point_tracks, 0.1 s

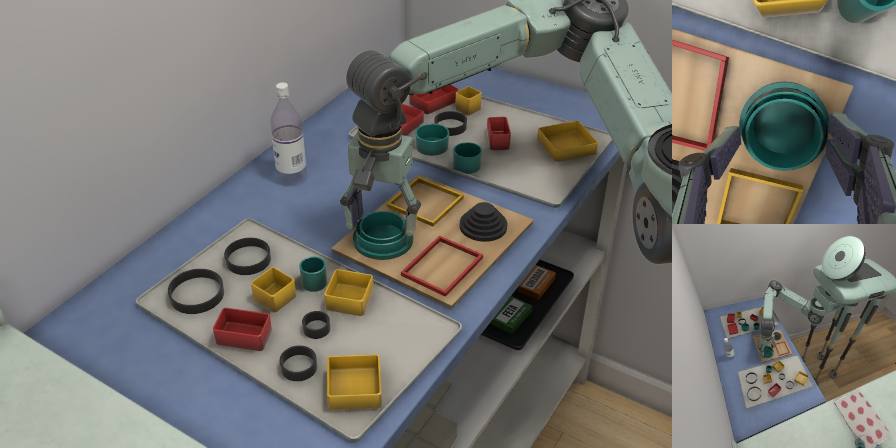R 73 -6 1331, 6 78 62, -92 -20 33, 80. Base. Camera 883, -6 -78 -62
0: (379.4, 155.3, 1.256)
1: (411.7, 225.2, 1.315)
2: (351.7, 212.8, 1.348)
base: (0.000, 0.000, 0.000)

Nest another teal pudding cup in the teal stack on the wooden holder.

0: (379.7, 152.2, 1.254)
1: (411.9, 222.3, 1.312)
2: (352.0, 210.0, 1.345)
